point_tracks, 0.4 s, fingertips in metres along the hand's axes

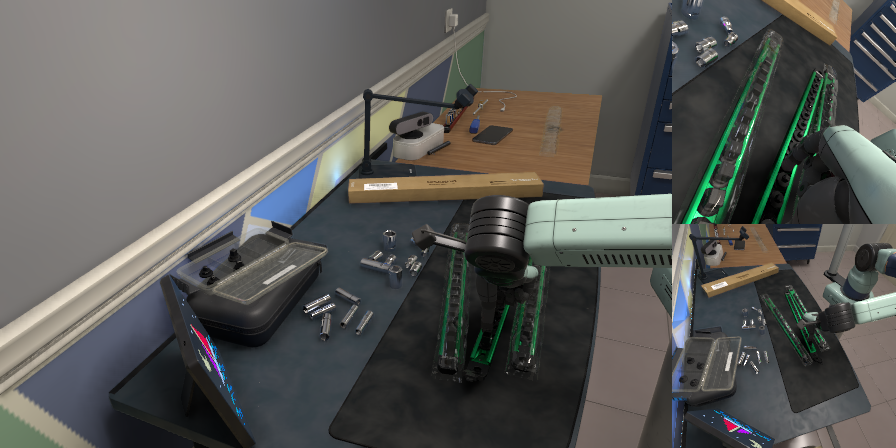R 241 142 837, 5 88 47, 43 -44 79, 32, tips 15 18 124, 16 87 126, 6 43 74, -10 40 66, -22 39 60. Camera 561, -5 -88 -47
0: (497.4, 248.2, 0.781)
1: (486.8, 324.5, 0.817)
2: (493.8, 305.2, 0.858)
3 thumb: (0.015, 0.018, 0.124)
4 index: (0.016, 0.087, 0.126)
5 middle: (0.006, 0.043, 0.074)
6 ring: (-0.010, 0.040, 0.066)
7 little: (-0.022, 0.039, 0.060)

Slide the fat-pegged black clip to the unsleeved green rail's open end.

0: (496.5, 256.7, 0.785)
1: (482.7, 342.4, 0.801)
2: (496.6, 304.4, 0.880)
3 thumb: (0.021, -0.012, 0.120)
4 index: (0.015, 0.125, 0.114)
6 ring: (-0.010, 0.041, 0.066)
7 little: (-0.021, 0.039, 0.059)
